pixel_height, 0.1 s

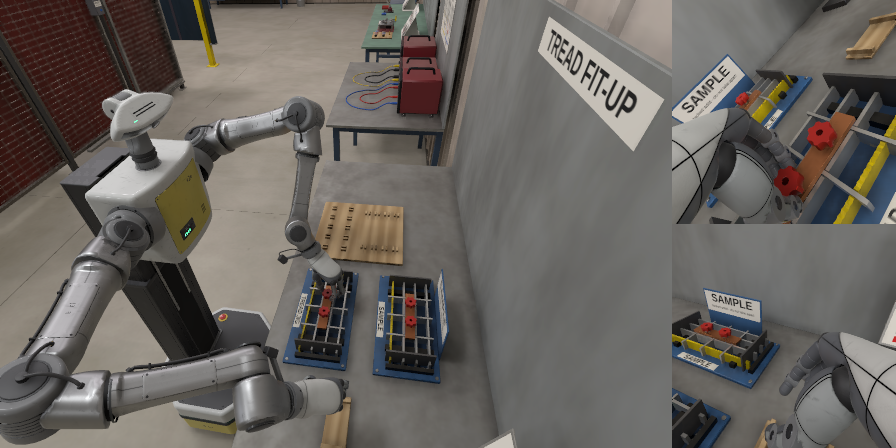R -42 807 364, 3 87 50, 100 0 -6, 21, tips 14 25 134, 17 77 136, 7 47 80, -11 43 71. L -52 901 698, 0 100 0, -84 0 55, 25, tips 15 -29 134, 26 -71 135, 7 -70 135, -11 -44 71. Base. Camera 959, -2 66 75, 100 3 0

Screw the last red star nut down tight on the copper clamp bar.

R327383152500500500501t500500500i501500500m500500500r500500499 L327292058500516500484t503477493i498510497m499510496r500500498 B500500500
